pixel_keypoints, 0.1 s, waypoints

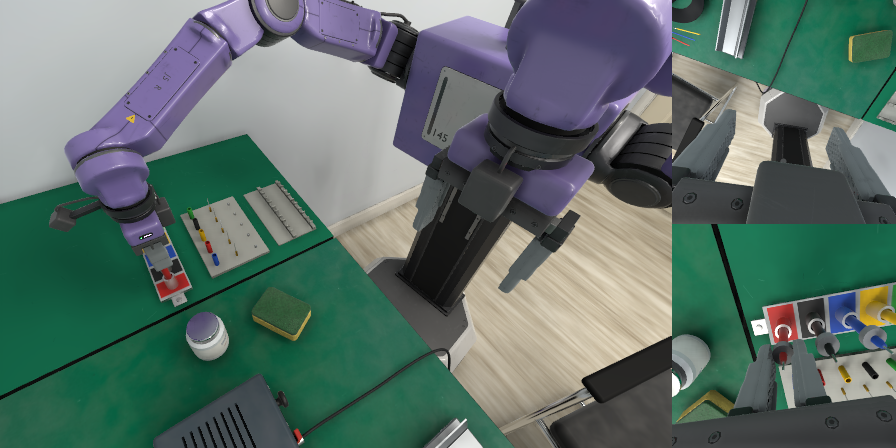R -313 58 592, -7 66 74, -57 -64 52, 20. L 135 21 345, -7 67 74, -70 -57 44, 94. Base. Camera 600, 7 -67 -74

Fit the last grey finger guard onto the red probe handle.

R300479504328559506322539501 L685385500 B500500500
